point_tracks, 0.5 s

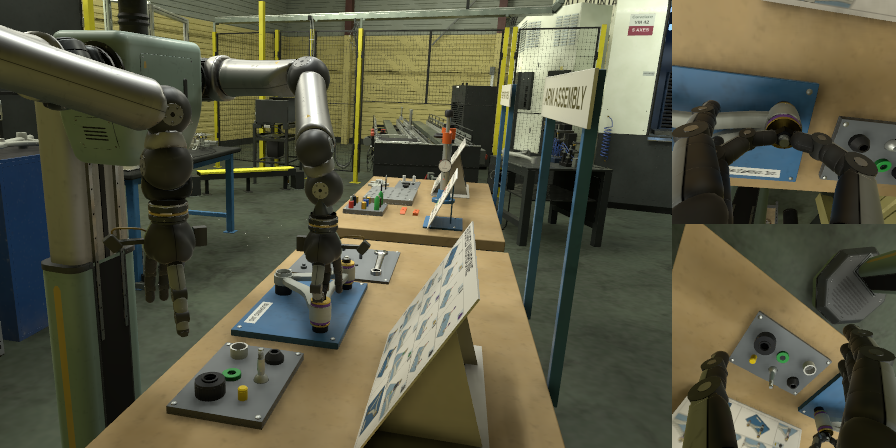R -265 135 871, -4 97 25, -47 -24 85, 126, tips 0 -75 145, 23 74 147, 0 74 147, -23 74 147. L -30 155 1115, -3 97 23, -18 22 -96, 13, tips 0 16 129, 23 -78 145, 0 -15 131, -23 -80 145. Base. Camera 499, 3 -97 -24
0: (168.6, 235.2, 0.842)
1: (181.6, 324.3, 0.809)
2: (162.8, 290.9, 0.934)
3: (0.000, -0.075, 0.145)
4: (0.023, 0.074, 0.147)
5: (0.000, 0.074, 0.147)
6: (-0.023, 0.074, 0.147)
10: (321.8, 241.9, 1.087)
11: (318.8, 300.6, 1.099)
12: (322.1, 294.9, 1.131)
13: (0.000, 0.016, 0.129)
14: (0.023, -0.078, 0.145)
15: (0.000, -0.015, 0.131)
16: (-0.023, -0.080, 0.145)
base: (0.000, 0.000, 0.000)

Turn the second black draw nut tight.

0: (168.7, 235.0, 0.842)
1: (181.7, 324.1, 0.809)
2: (162.9, 290.8, 0.934)
10: (322.0, 241.9, 1.088)
11: (318.9, 299.3, 1.106)
12: (322.2, 296.0, 1.125)
13: (0.000, -0.008, 0.108)
15: (0.000, 0.023, 0.093)
